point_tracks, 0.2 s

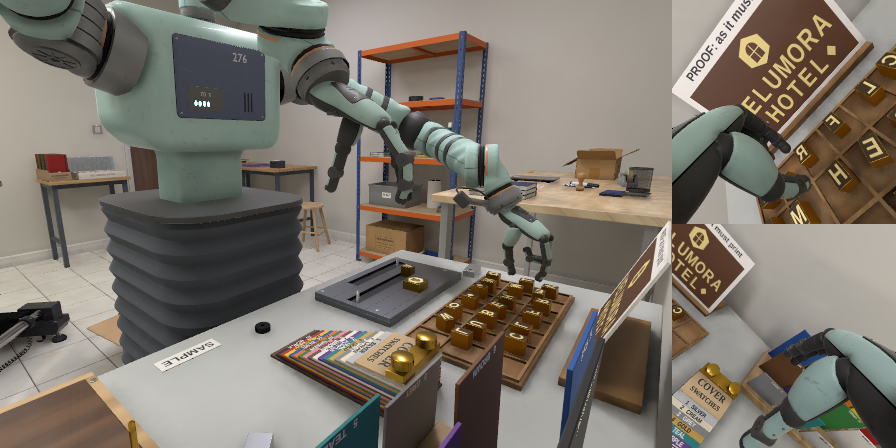R 33 -40 416, 0 98 22, 76 14 -63, 81, tips 13 -10 103, 18 89 104, 3 90 105. L 328 83 657, 0 97 22, -74 -15 66, 18, tips 13 -18 105, 13 -61 105, 6 -36 62. Base. Camera 303, 0 -98 -22
0: (366.6, 70.1, 0.389)
1: (330.2, 183.2, 0.448)
2: (405.0, 190.7, 0.384)
3: (0.013, -0.010, 0.103)
4: (0.018, 0.089, 0.104)
5: (0.003, 0.090, 0.105)
10: (532.8, 202.7, 0.630)
11: (513.0, 268.5, 0.670)
12: (536.4, 273.7, 0.645)
13: (0.013, -0.018, 0.105)
14: (0.013, -0.061, 0.105)
15: (0.006, -0.036, 0.062)
base: (0.000, 0.000, 0.000)

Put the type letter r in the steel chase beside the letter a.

0: (366.7, 70.2, 0.389)
1: (330.2, 183.3, 0.448)
2: (405.0, 190.9, 0.384)
10: (551.1, 204.6, 0.612)
11: (530.4, 272.4, 0.651)
12: (555.6, 277.8, 0.625)
